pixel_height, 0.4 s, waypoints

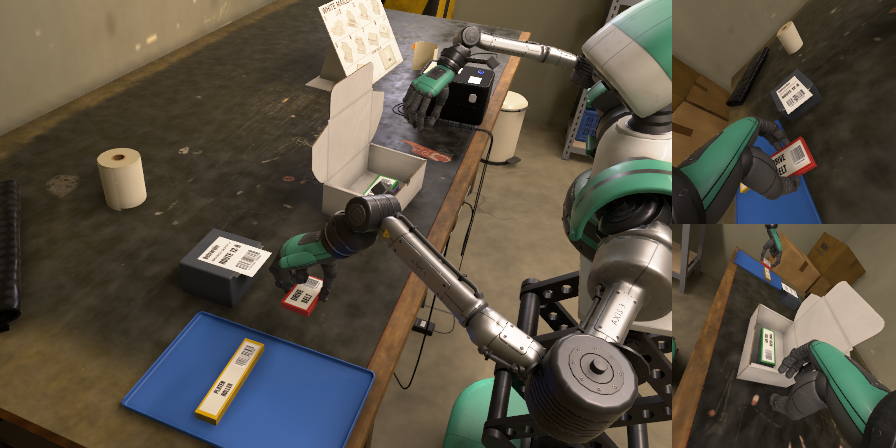R 254 599 1269, -9 99 -8, -74 -12 -66, 33, tips 15 23 125, 21 71 125, 4 71 125, -13 72 121, -27 73 109. L -16 632 688, -1 100 -1, 92 0 -40, 44, tips 15 -16 125, 24 -74 125, 6 -75 126, -10 -43 56, -22 -42 51. Base. Camera 748, 3 59 81, 100 -5 0

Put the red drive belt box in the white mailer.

R424122149500500500501t500500500m500501500l500499500 L324246127501502499485t502476495i499512497m500512497r500500500l501500500 B500500500
